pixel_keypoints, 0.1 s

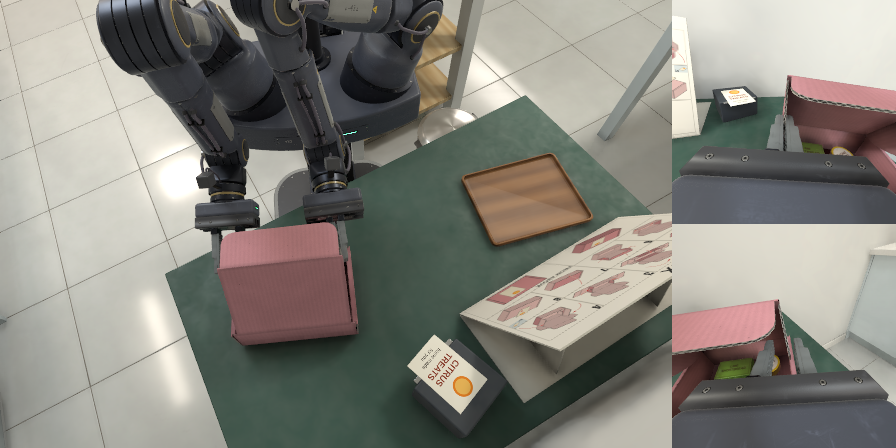R -198 80 816, 6 98 -17, -99 8 9, 28. L 9 57 810, 15 92 -35, -99 15 -3, 2. Base. Camera 886, -8 -48 -87

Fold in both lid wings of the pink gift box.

R387455503403546504377550501 L495457501499545500508543500 B500500500
